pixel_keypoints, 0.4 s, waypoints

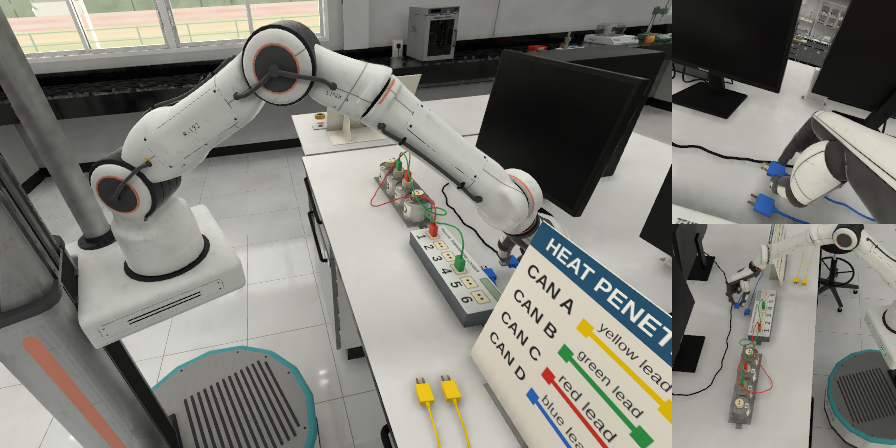R 416 82 802, 1 59 81, 100 -9 5, 9, tips 22 44 176, 22 86 178, 10 64 88, -15 61 80, -31 59 72. Camera 590, -4 -83 -56

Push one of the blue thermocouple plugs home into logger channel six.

R702490489676542483684541482t501508498i501493498m500500501r500501500l501500500
